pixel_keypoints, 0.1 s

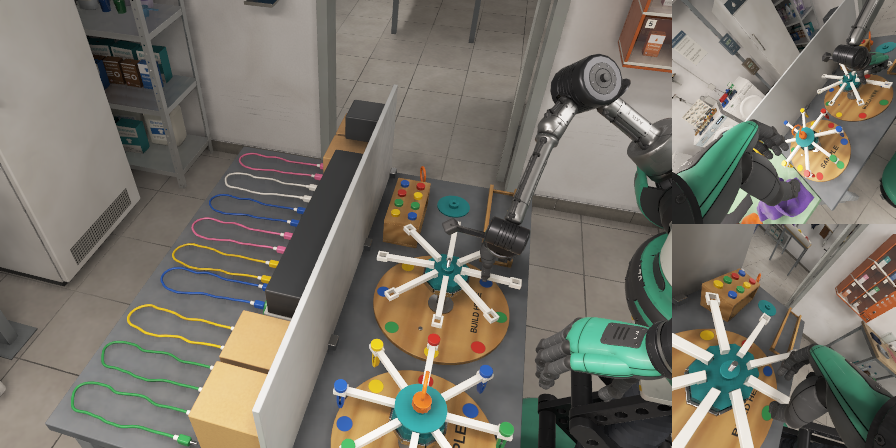R 326 92 1172, 1 73 68, 34 -64 69, 39, tips 15 20 124, 23 74 126, 7 74 125, -10 40 65, -21 39 59. L 307 193 677, 1 73 69, 79 41 -45, 46, tips 15 -16 125, 21 -77 126, 4 -77 125, -12 -78 122, -28 -80 109. Base. Camera 1023, -1 -73 -68

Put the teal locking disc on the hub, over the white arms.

R658473516647547516648522513t500500500i500500500m500500500r500500501l500500500 L777640500771751499716705502t500500500i500500500m500501500r500500500l500499500 B500500500
